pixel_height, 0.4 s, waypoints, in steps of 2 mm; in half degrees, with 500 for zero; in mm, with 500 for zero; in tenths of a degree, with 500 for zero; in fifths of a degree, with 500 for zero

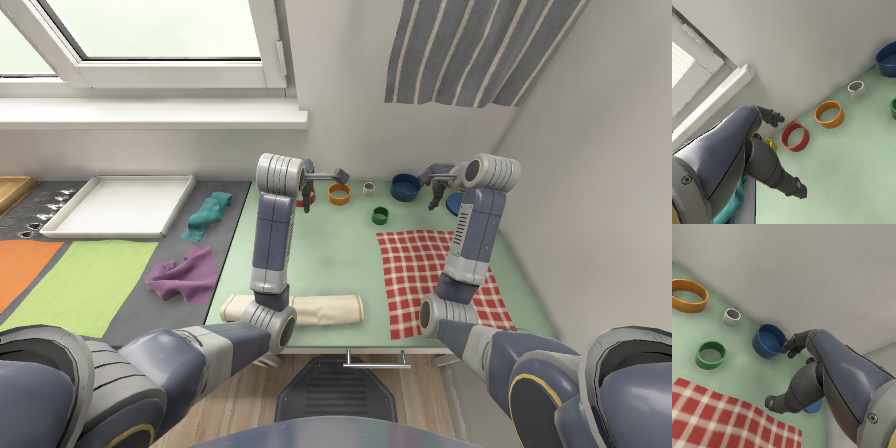R 268 464 461, 0 99 13, 0 -13 99, 71, tips 15 4 124, 23 90 126, 6 90 126, -10 40 66, -22 39 59. L -77 432 445, 0 98 20, 0 20 -98, 96, tips 15 12 123, 24 -106 124, 7 -107 125, -10 -40 66, -21 -39 60. Base. Head 0 53. Camera 1419, 0 80 60, 100 0 0

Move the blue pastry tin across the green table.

R421189466496500499483t500507500i500490500m500491500r500500500l500500500 L307189493500500500500t500500500i500499500m500500500r500500500l500500500
